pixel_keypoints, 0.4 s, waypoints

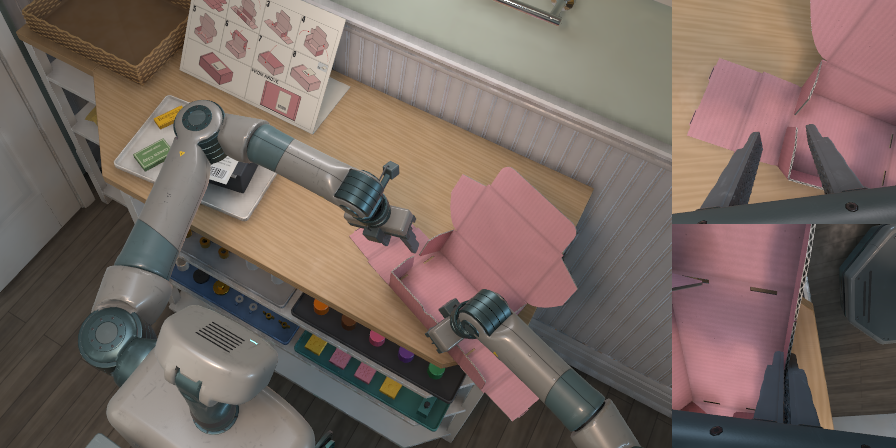R 211 222 1420, -18 25 95, -80 53 -29, 3. L 136 40 1452, 36 37 86, 86 22 -46, 54. Base. Camera 2224, 2 -52 -85

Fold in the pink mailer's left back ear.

R618651508602658506596664508 L545535506581560506556522507 B500500500
